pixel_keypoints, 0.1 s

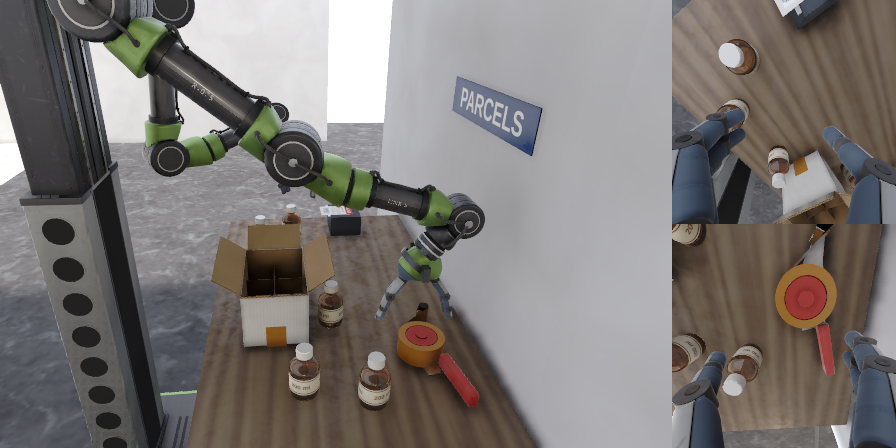R 168 187 969, -3 90 43, 99 -3 13, 126, tips 0 -75 146, 12 74 147, -12 74 147. L -118 -106 1435, 3 91 41, 86 19 -48, 86, tips 0 52 145, 12 -51 147, -12 -51 147. Base. Camera 744, 3 -90 -43

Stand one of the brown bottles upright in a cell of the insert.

R583556500543631500609626500 L456402553474456557443451547t500500500i500500500m500500500 B500500500
